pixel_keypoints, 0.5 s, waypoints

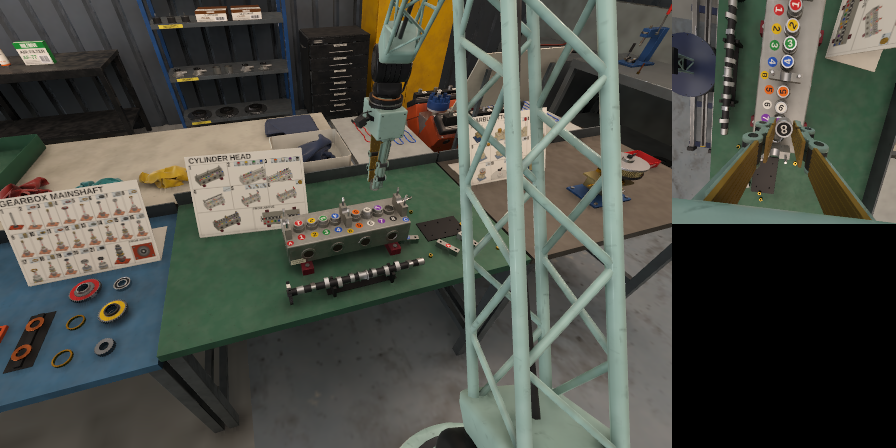R 128 -149 967, -2 73 68, -28 -66 70, 30. Base. Head -16 43. Camera 1621, 0 -73 -68

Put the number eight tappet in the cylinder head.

R559409559556460558551449550 B500500500
